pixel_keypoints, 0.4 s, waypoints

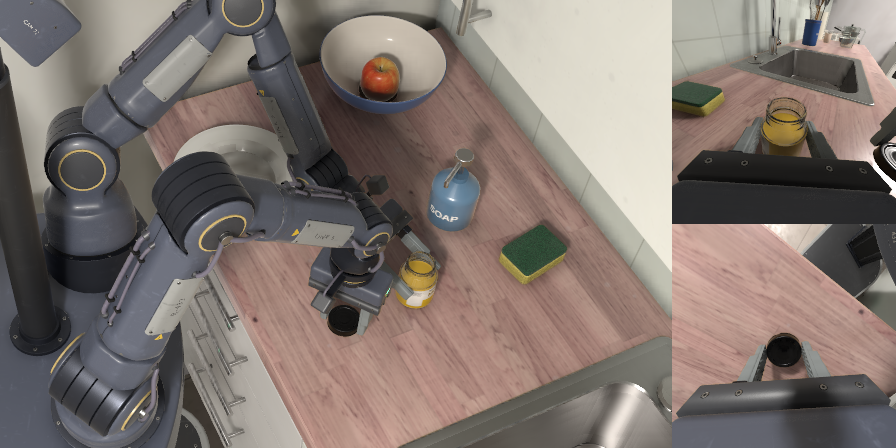R 13 140 1677, -9 62 78, -90 -38 20, 50. L 129 84 1741, 69 72 -8, -65 56 -52, 59. Camera 1445, 9 -62 -78

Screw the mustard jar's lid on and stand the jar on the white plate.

R539515481549585490511593474 L528496500567598502594560499
